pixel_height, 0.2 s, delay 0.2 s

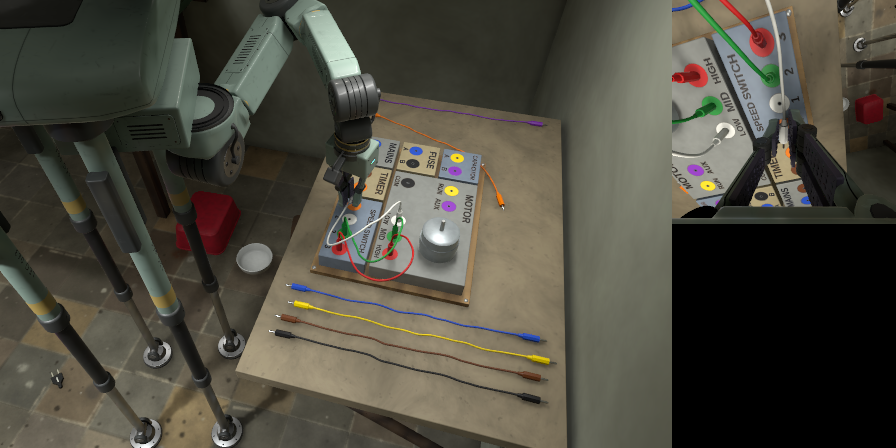R 29 750 722, 1 100 7, -87 -2 50, 11. Base. Camera 845, 0 76 65, 100 0 0

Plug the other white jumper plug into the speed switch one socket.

R353177140458517531489 B500500500
